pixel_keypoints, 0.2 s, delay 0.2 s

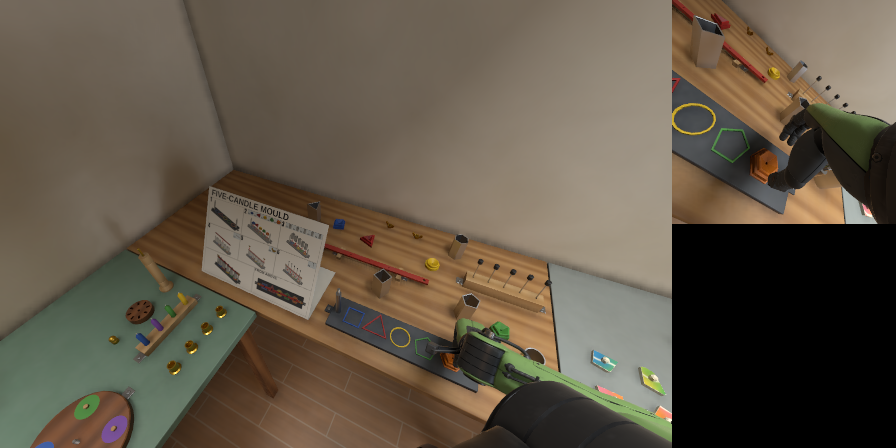R 305 313 681, 9 75 65, 42 -62 66, 54, tips 15 12 125, 23 81 126, 6 81 125, -10 40 66. Base. Camera 1554, 0 -72 -69

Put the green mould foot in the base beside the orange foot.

R638634451625694458627656454t500500500i500500500m500499500r500500500 B500500500
